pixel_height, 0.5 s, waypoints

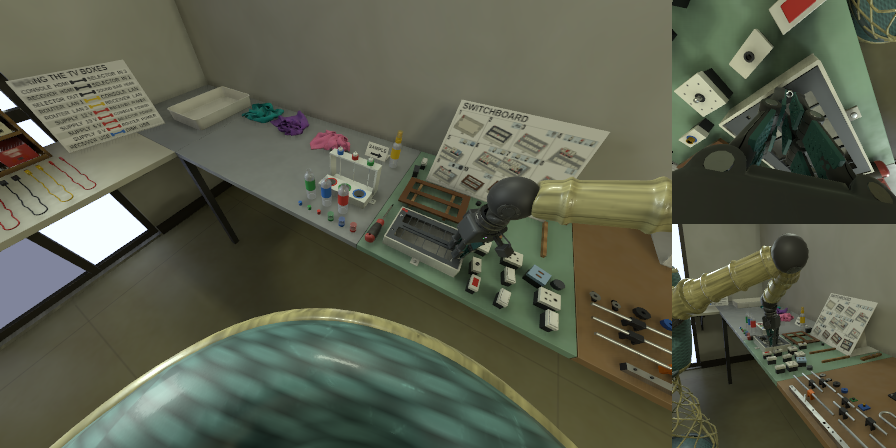R 350 544 354, -2 99 13, -99 0 -11, 8. Base. Camera 602, 0 77 63, 100 0 0

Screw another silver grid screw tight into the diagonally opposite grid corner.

R463250057499611500492 B500500500
